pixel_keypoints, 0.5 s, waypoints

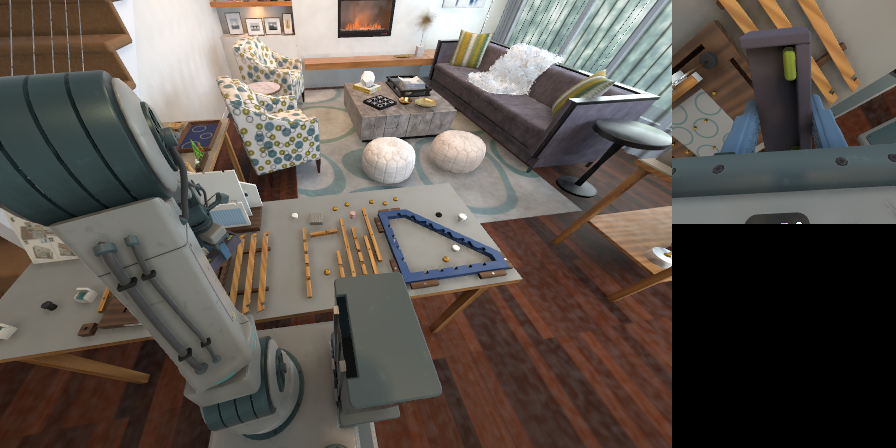R -342 83 657, 1 66 75, 92 29 -26, 43. Base. Head -97 49. Camera 740, 0 -66 -75

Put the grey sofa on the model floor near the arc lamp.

R325527537340563518358562545 B500500500 E500500
